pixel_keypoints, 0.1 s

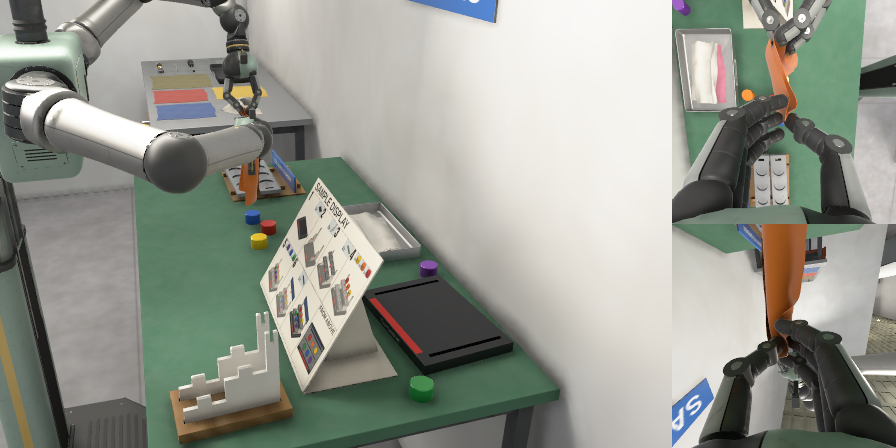R -211 -239 1581, -15 -26 95, -99 5 -15, 0, tips 0 -7 146, 23 -1 145, 0 10 149, -23 0 146. L -239 -302 1660, 11 99 7, -98 12 -18, 0, tips 0 9 143, 23 -5 145, 0 -8 146, -23 -5 145. Base. Camera 1617, 1 -90 -43

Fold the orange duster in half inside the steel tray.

R418353494420346495412346494t500509496i500500500m500491497r500500500 L403262508405329500413328500t500499499i500500499m500503499r500500500
